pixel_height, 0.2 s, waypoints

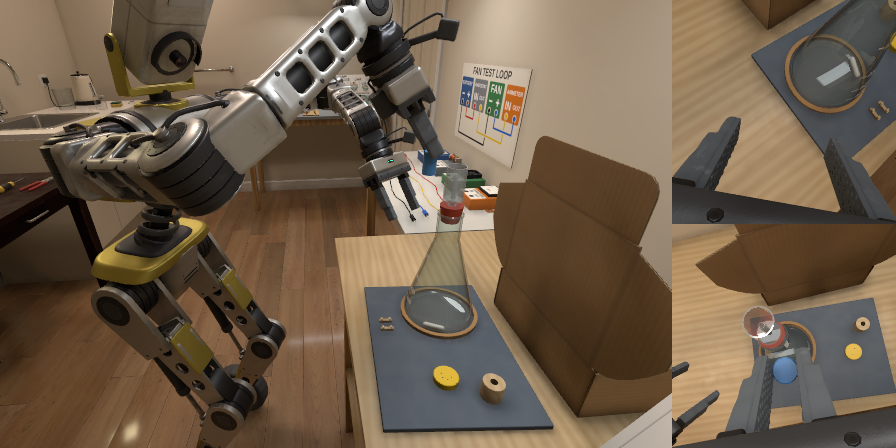R 142 138 533, 52 85 3, 6 -1 -100, 20. L 142 324 715, 39 82 -42, -73 -1 -69, 70. Camera 489, -1 45 89, 100 2 0

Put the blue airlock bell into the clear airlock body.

R441131368500504499497 L402208165
